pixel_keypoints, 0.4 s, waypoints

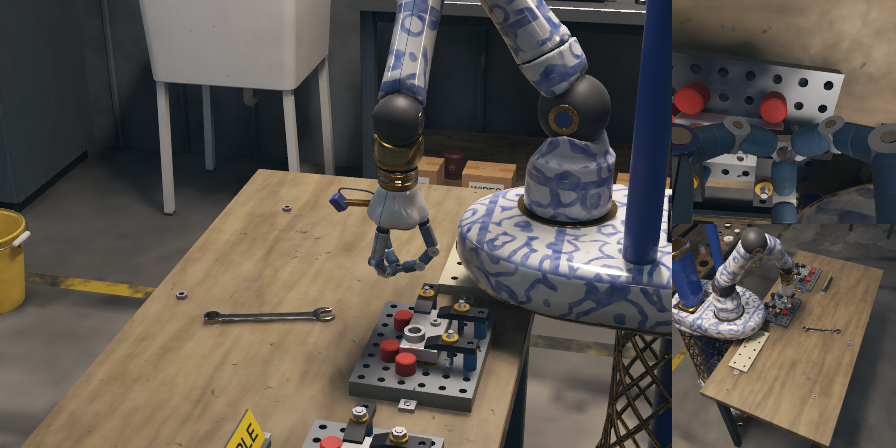R 95 73 1726, 2 89 46, 62 -37 69, 12, tips 0 -14 131, 12 7 131, -12 7 131. Base. Camera 944, -2 -90 -44

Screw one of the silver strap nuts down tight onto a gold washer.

R601510447599624450601614447t500510493i485492488m514491488 B500500500
